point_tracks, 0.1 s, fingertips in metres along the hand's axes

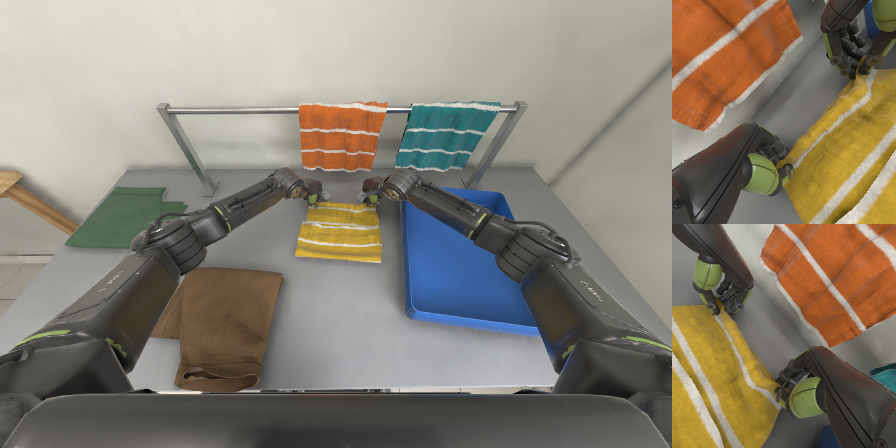R 114 -70 780, 0 55 84, -34 -79 51, 0, tips 18 45 122, 22 59 126, 4 57 125, -12 52 122, -27 54 109. L -73 -68 810, 2 59 81, -35 76 -54, 0, tips 17 -44 121, 21 -58 125, 4 -57 124, -12 -54 122, -28 -56 110. Base. Head 0 52. Camera 612, 0 -61 -79
0: (373.4, 177.5, 0.680)
1: (369.6, 204.7, 0.775)
2: (367.2, 200.3, 0.786)
3 thumb: (0.018, 0.045, 0.122)
4 index: (0.022, 0.059, 0.126)
5 middle: (0.004, 0.057, 0.125)
6 ring: (-0.012, 0.052, 0.122)
7 little: (-0.027, 0.054, 0.109)
10: (310.8, 178.7, 0.712)
11: (313.2, 205.8, 0.804)
12: (315.4, 201.8, 0.815)
13 thumb: (0.017, -0.044, 0.121)
14 index: (0.021, -0.058, 0.125)
15 middle: (0.004, -0.057, 0.124)
16 ring: (-0.012, -0.054, 0.122)
17 little: (-0.028, -0.056, 0.110)
base: (0.000, 0.000, 0.000)
head: (0.000, 0.908)

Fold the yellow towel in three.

0: (373.4, 177.5, 0.681)
1: (369.6, 204.7, 0.776)
2: (367.2, 200.3, 0.786)
3 thumb: (0.017, 0.058, 0.116)
4 index: (0.020, 0.045, 0.120)
5 middle: (0.004, 0.053, 0.123)
10: (310.8, 179.0, 0.712)
11: (312.9, 206.3, 0.803)
12: (315.2, 202.2, 0.814)
13 thumb: (0.017, -0.057, 0.116)
14 index: (0.021, -0.048, 0.121)
15 middle: (0.004, -0.054, 0.122)
